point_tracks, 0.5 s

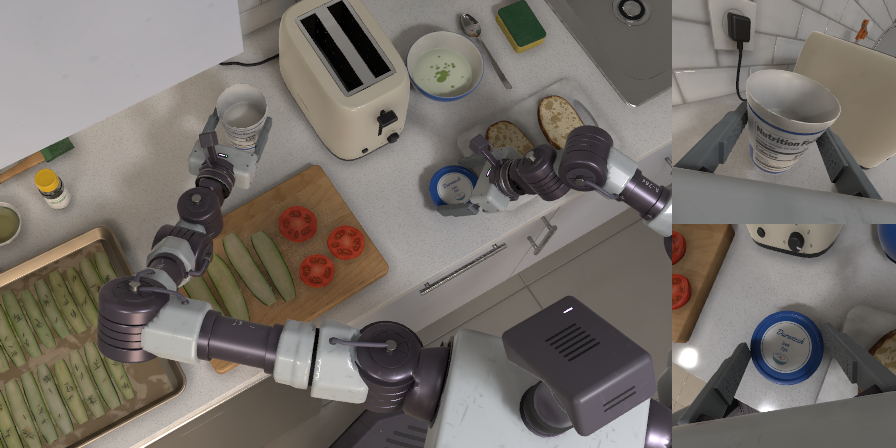R 220 -69 1639, -54 6 84, 42 -84 34, 95. L -168 -194 1619, 26 -79 56, 96 27 -7, 82. Camera 1551, 3 -36 -93
0: (500.0, 178.6, 1.539)
1: (442.6, 211.9, 1.620)
2: (466.1, 159.8, 1.659)
10: (220.7, 166.0, 1.552)
11: (269.4, 123.6, 1.616)
12: (215.7, 108.9, 1.622)

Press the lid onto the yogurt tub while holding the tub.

0: (505.3, 153.5, 1.444)
1: (445.9, 187.5, 1.530)
2: (472.4, 138.2, 1.566)
10: (260.7, 202.9, 1.514)
11: (316.3, 165.3, 1.572)
12: (267.9, 143.1, 1.585)
